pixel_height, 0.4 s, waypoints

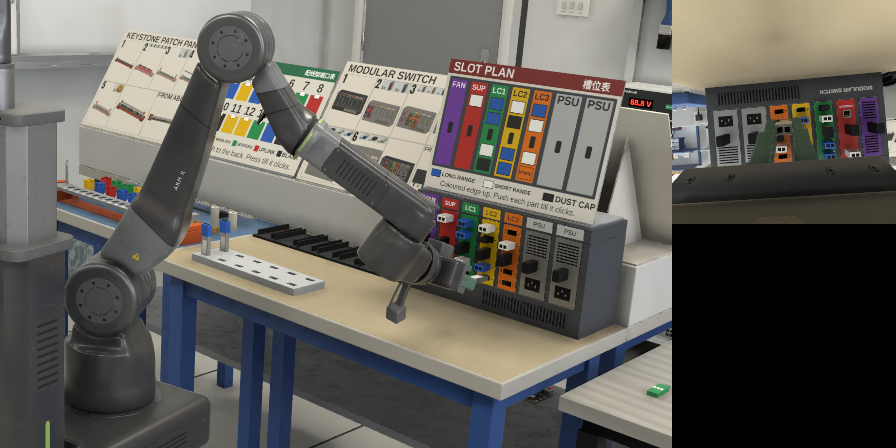R 244 488 1638, 62 38 69, -74 0 67, 18. Base. Camera 574, 2 24 97, 100 -7 0

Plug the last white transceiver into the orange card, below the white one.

R480278086503500497482 B500500500
